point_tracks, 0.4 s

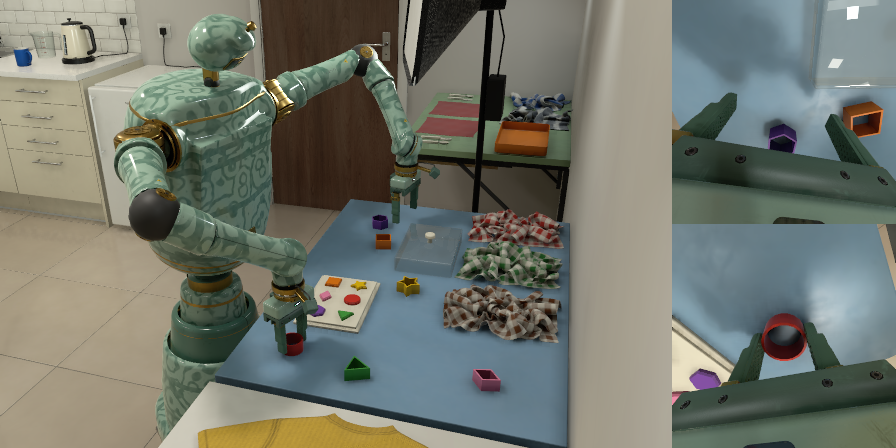R -96 255 1418, 3 90 44, -66 35 -67, 49. L 205 -37 1937, 2 90 43, -52 38 -77, 110. Base. Camera 1638, -2 -90 -43
0: (287.9, 293.4, 1.365)
1: (302.1, 332.8, 1.441)
2: (279.7, 347.7, 1.395)
10: (405.0, 172.9, 1.886)
11: (394.3, 218.8, 1.887)
12: (413.2, 203.0, 1.987)
base: (0.000, 0.000, 0.000)

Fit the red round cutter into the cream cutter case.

0: (293.1, 276.1, 1.362)
1: (305.7, 317.1, 1.437)
2: (284.8, 330.9, 1.391)
10: (405.0, 172.9, 1.886)
11: (394.3, 218.8, 1.887)
12: (413.3, 203.0, 1.987)
